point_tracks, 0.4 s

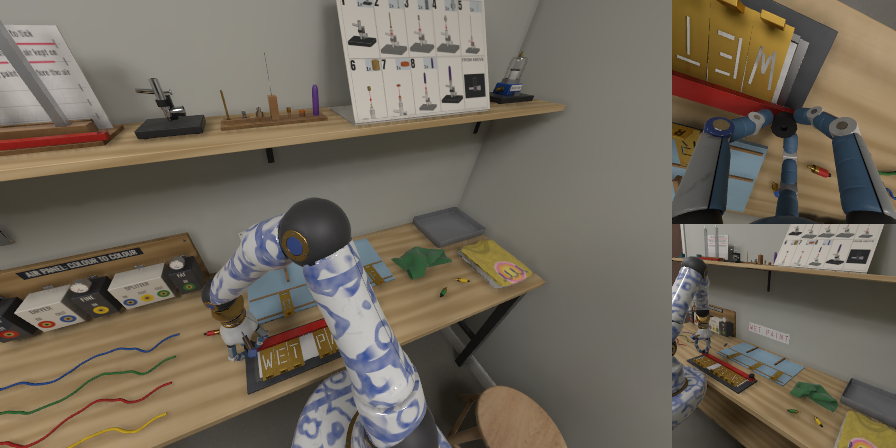R -250 348 659, 1 79 62, -98 12 -13, 27, tips 0 -23 147, 20 10 147, -11 16 145. Base. Camera 1577, 0 -78 -62
0: (236.4, 322.6, 0.585)
1: (256.5, 342.6, 0.662)
2: (239.5, 345.7, 0.656)
3: (0.000, -0.023, 0.147)
4: (0.020, 0.010, 0.147)
5: (-0.011, 0.016, 0.145)
base: (0.000, 0.000, 0.000)

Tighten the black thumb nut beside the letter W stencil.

0: (236.4, 322.6, 0.585)
1: (258.6, 342.2, 0.663)
2: (237.4, 346.1, 0.656)
3: (0.000, -0.027, 0.146)
4: (0.024, 0.014, 0.146)
5: (-0.023, 0.015, 0.147)
